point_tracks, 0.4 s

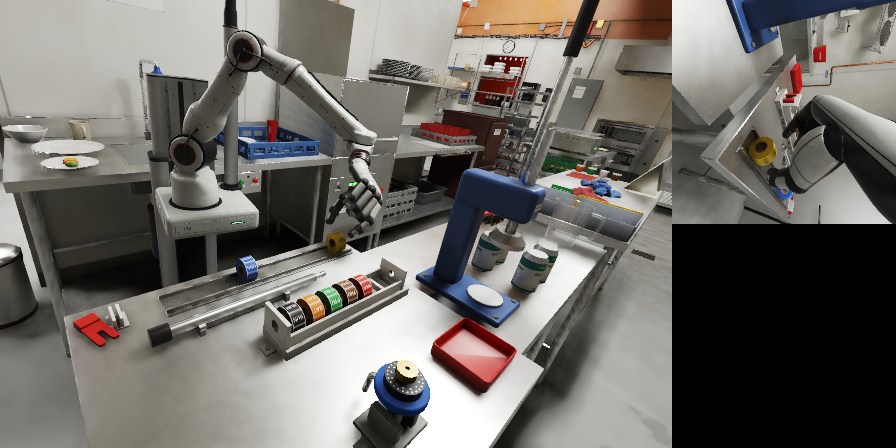R 18 2 892, -61 78 -16, 66 38 -65, 44, tips 21 22 176, 21 111 178, 9 62 105, -14 57 94, -30 56 85. Camera 448, 13 -90 -41
0: (367.3, 191.1, 0.911)
1: (334.1, 219.5, 0.913)
2: (349.5, 228.4, 0.871)
3: (0.021, 0.022, 0.176)
4: (0.021, 0.111, 0.178)
5: (0.009, 0.062, 0.105)
6: (-0.014, 0.057, 0.094)
7: (-0.030, 0.056, 0.085)

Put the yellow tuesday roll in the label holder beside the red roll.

0: (366.6, 193.1, 0.913)
1: (333.3, 221.4, 0.915)
2: (348.6, 230.4, 0.873)
3: (0.021, 0.021, 0.176)
4: (0.021, 0.112, 0.178)
5: (0.009, 0.062, 0.106)
7: (-0.030, 0.056, 0.084)
